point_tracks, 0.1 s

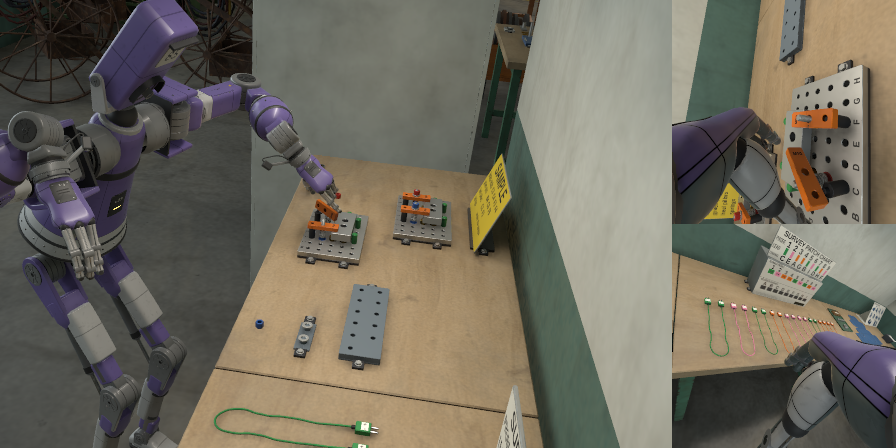R -446 53 1158, -7 87 48, 64 41 -65, 96, tips 15 -12 123, 21 106 124, 4 106 125, -13 107 122. L -30 -68 1874, 28 55 79, -66 -48 58, 69, tips 15 10 123, 15 -104 124, 6 -44 75, -10 -40 66. Base. Camera 954, 7 -87 -48
0: (72.9, 192.3, 1.100)
1: (69.3, 239.3, 1.195)
2: (94.6, 268.4, 1.120)
3: (0.015, -0.012, 0.123)
4: (0.021, 0.106, 0.124)
5: (0.004, 0.106, 0.125)
6: (-0.013, 0.107, 0.122)
10: (311.2, 173.6, 1.780)
11: (314.3, 192.1, 1.900)
12: (334.6, 206.5, 1.848)
13: (0.015, 0.010, 0.123)
14: (0.015, -0.104, 0.124)
15: (0.006, -0.044, 0.075)
16: (-0.010, -0.040, 0.066)
base: (0.000, 0.000, 0.000)

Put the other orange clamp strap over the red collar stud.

0: (72.9, 192.4, 1.099)
1: (69.2, 239.3, 1.195)
2: (94.6, 268.5, 1.120)
10: (312.1, 174.8, 1.783)
11: (315.7, 192.4, 1.904)
12: (336.1, 206.8, 1.853)
13: (0.015, 0.010, 0.124)
15: (0.006, -0.044, 0.074)
